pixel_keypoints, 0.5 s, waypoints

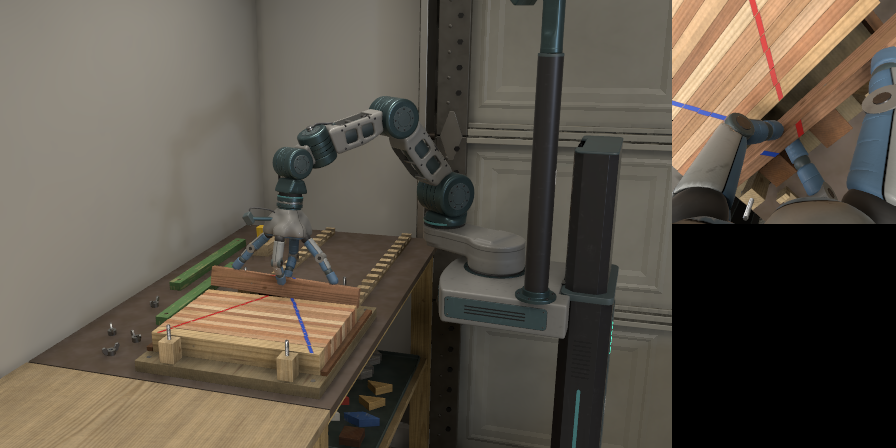R -119 121 1679, -8 99 14, 30 -11 95, 10, tips 0 -14 156, 118 0 143, 0 15 157, -118 0 143. Base. Camera 679, -1 -96 -27

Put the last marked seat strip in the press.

R451519503447598505450596499t500524484i493500505m500463471r506500504 B500500500
